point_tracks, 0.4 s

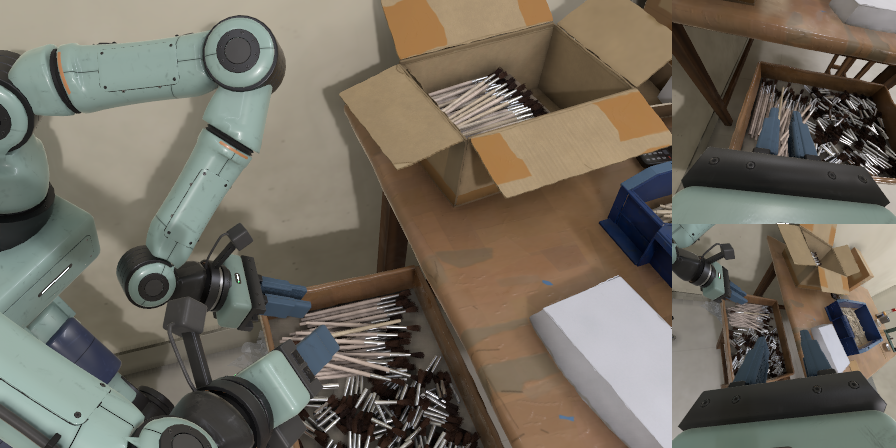R -32 125 643, 36 -19 91, 74 -54 -40, 45. L -56 111 980, 82 20 53, 26 71 -66, 17. Camera 1518, 0 -69 -73
0: (238.7, 411.2, 0.533)
1: (276.8, 371.0, 0.656)
2: (326.7, 339.2, 0.630)
10: (220.5, 287.8, 0.916)
11: (299.3, 310.6, 0.968)
12: (293.6, 290.2, 0.992)

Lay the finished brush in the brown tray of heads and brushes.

0: (239.2, 411.3, 0.533)
1: (277.0, 370.9, 0.656)
2: (326.9, 339.2, 0.630)
10: (218.9, 285.1, 0.911)
11: (298.3, 308.0, 0.962)
12: (292.6, 287.7, 0.987)
